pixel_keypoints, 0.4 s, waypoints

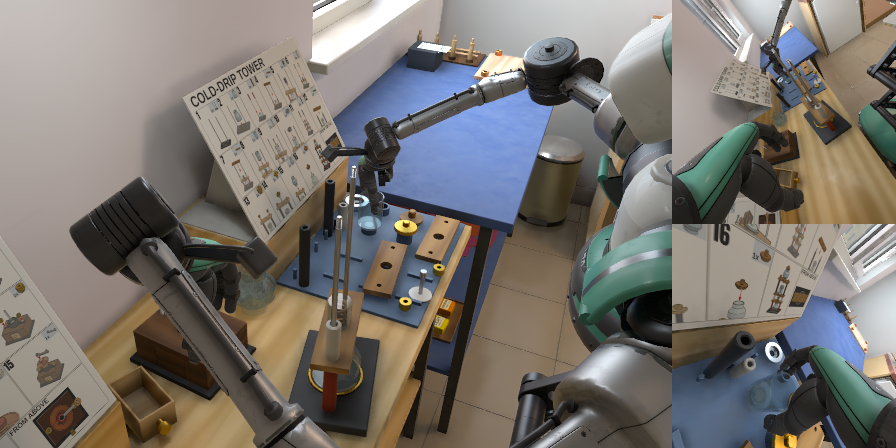R 78 -57 1340, 9 82 56, -12 -55 83, 68, tips 15 5 125, 23 88 125, 6 88 125, -10 40 66, -21 40 60. L -138 110 665, -4 83 55, -19 53 -82, 66, tips 15 -6 124, 24 -86 125, 6 -87 126, -10 -40 66, -21 -39 60. Base. Camera 1565, 4 -83 -55

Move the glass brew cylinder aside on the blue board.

R531389501536475505531448497t500504500i500492500m500492500r500499500l500500499 L366514500t500500500i500500500m500500500r500500500l500500500 B500500500
